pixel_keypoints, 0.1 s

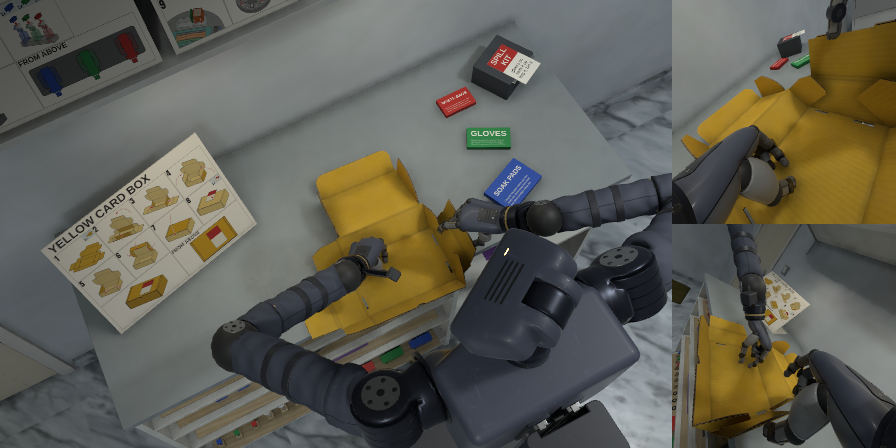R 273 26 1651, -23 32 92, -93 -36 -11, 47, tips 15 4 124, 15 89 125, 6 43 75, -10 40 67, -22 39 60. L 114 99 1774, 34 42 84, -16 91 -39, 6, tips 15 -32 124, 16 -62 125, 7 -44 75, -10 -40 66, -22 -39 60. Base. Camera 2530, -9 -41 -91

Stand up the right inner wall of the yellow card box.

R620497495616532494591519497t501501500i500500500m500500500r500500500l500500500 L530536506545575504547555507t497511502i500500500m500500500r500500500l500500500 B500500500
